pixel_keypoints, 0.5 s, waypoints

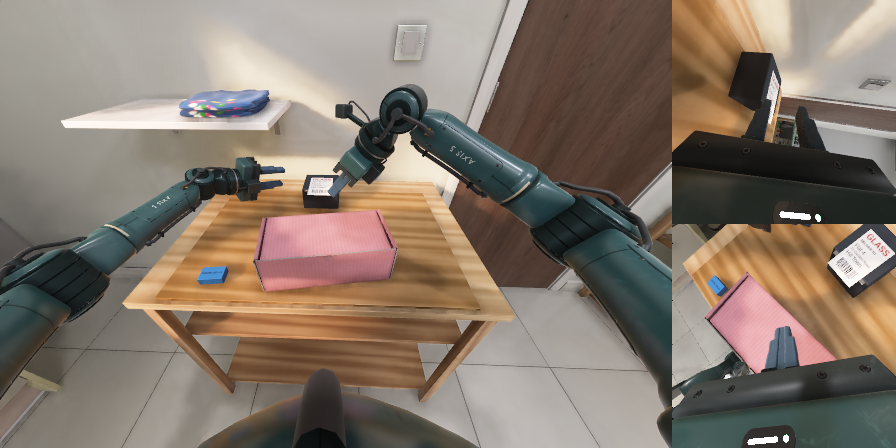R -2 -74 491, -51 49 71, 45 -55 70, 0. L -170 -141 668, 73 -22 64, 30 -75 -59, 35. Base. Head -3 39. Camera 451, 0 -78 -63

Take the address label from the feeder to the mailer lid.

R531389499 L402434499 B506508488
